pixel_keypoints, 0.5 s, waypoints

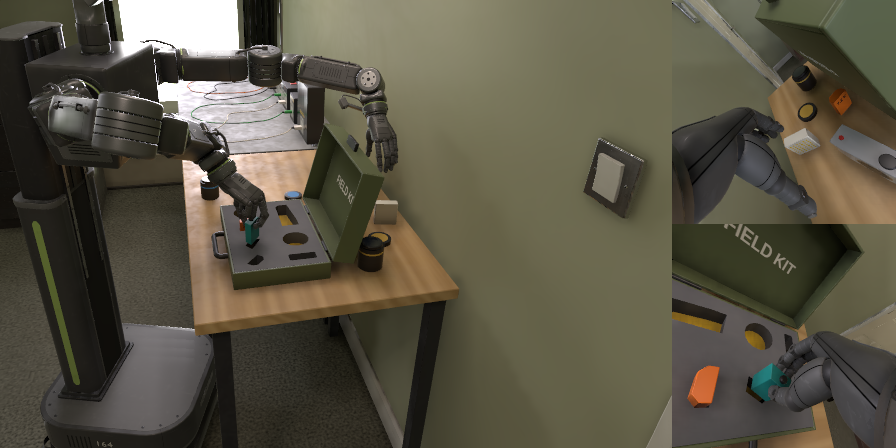R -188 -5 1192, -4 87 49, 97 15 -20, 13, tips 14 28 104, 20 54 105, 5 53 104, -9 36 47, -18 35 43. L 102 -165 1411, -5 87 49, -32 -48 82, 81, tips 13 10 103, 18 -89 104, 3 -90 105, -11 -90 102, -24 -88 86. Base. Camera 1485, 4 -87 -49

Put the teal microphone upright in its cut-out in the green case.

R412425505410498502418500505t501512496i499493498m500493497r500500500l500500500 L542338500
